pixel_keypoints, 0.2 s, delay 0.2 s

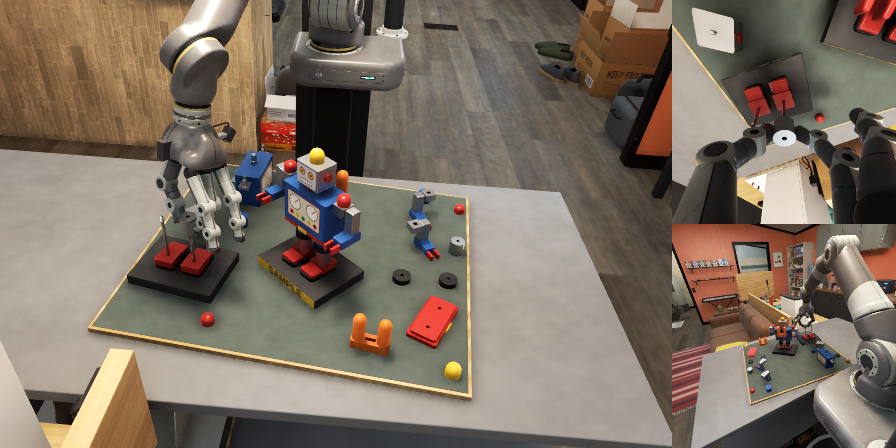R -262 -13 977, -15 88 44, 81 37 -46, 22, tips 0 -23 176, 30 94 176, 0 22 178, -30 95 176. Base. Camera 752, 5 -80 -60

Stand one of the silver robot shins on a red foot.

R356400506347489503359497510t500512496i500500500m500481493r500500500 B500500500
